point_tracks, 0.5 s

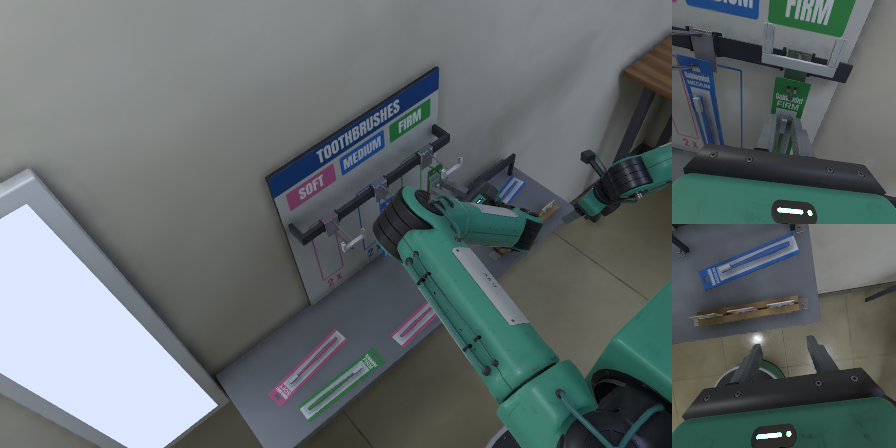R 606 -34 1338, -12 32 94, 77 -57 30, 66. L 240 -83 1222, -68 -46 57, 70 -62 34, 22. Base. Camera 1217, -13 -59 -80
0: (604.5, 191.6, 1.226)
1: (565.0, 219.3, 1.326)
2: (586.5, 200.2, 1.351)
10: (483.6, 210.0, 1.153)
11: (445.4, 181.5, 1.229)
12: (433.8, 192.4, 1.215)
base: (0.000, 0.000, 0.000)

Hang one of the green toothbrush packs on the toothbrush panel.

0: (596.7, 187.7, 1.239)
1: (558.9, 215.9, 1.339)
2: (580.5, 197.1, 1.364)
10: (482.8, 210.0, 1.155)
11: (446.6, 179.8, 1.233)
12: (431.3, 194.1, 1.214)
